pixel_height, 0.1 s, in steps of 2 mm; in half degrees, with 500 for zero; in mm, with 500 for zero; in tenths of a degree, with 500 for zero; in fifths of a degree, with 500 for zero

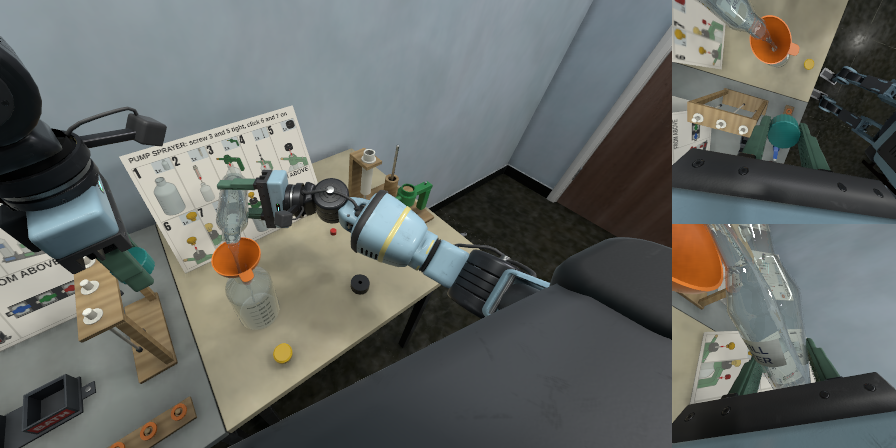R -215 398 434, -100 4 8, -3 -99 12, 55. L -231 277 190, 1 100 2, 61 1 -79, 37. Base. Head -24 47. Camera 1386, 0 74 68, 100 0 0

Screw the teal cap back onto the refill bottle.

R228197495502500500490 L133264554500500500463 E500500
